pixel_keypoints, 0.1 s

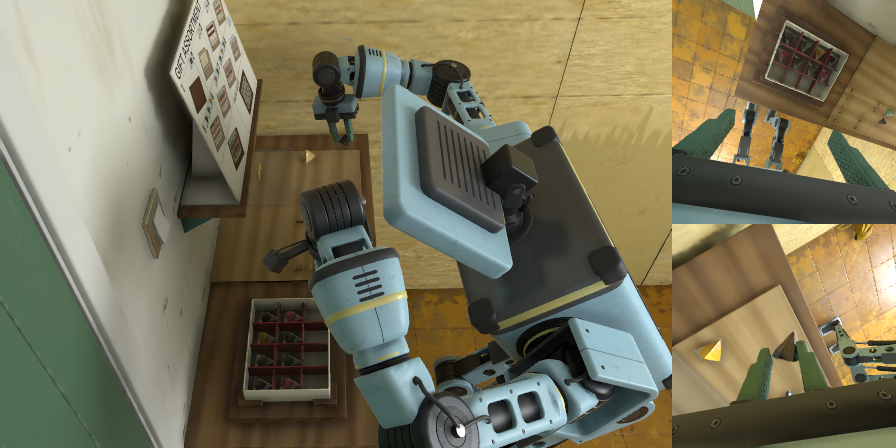R 19 -237 1683, 21 71 67, 95 2 -32, 30. L -12 101 985, -3 57 82, -19 -81 56, 110. Camera 1150, -1 -69 -72

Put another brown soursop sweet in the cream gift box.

R495332468497388470512385475 L493532500484542500499648500
